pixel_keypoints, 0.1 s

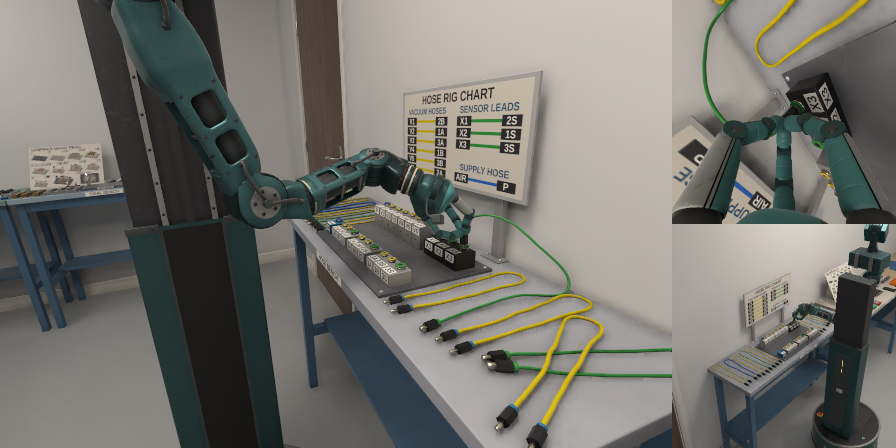R 276 12 757, 68 61 40, -60 16 78, 2, tips 0 -9 151, 8 5 150, -8 5 151. Base. Camera 1230, -6 -95 -30

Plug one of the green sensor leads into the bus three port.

R592458502626509505620511498t500503498i499499499m506496497 B500500500
